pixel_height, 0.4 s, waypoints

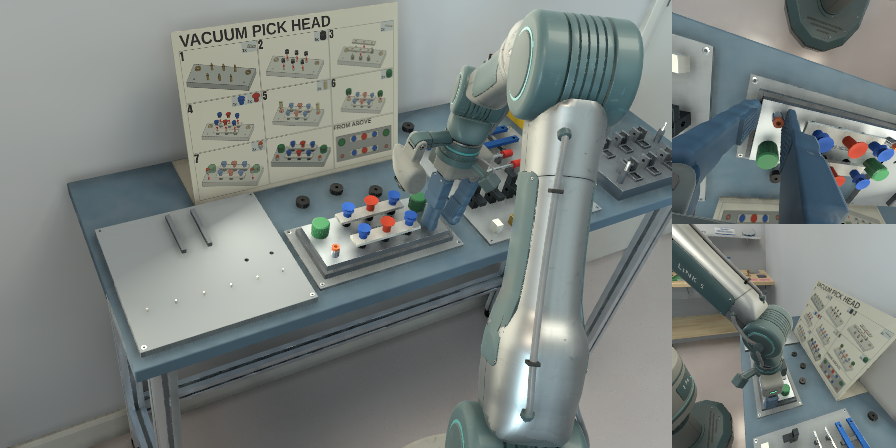R 251 790 891, -11 99 -6, -88 -12 -45, 30. Camera 824, 7 67 74, 99 -11 0

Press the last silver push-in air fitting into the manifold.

R435193083502499498500
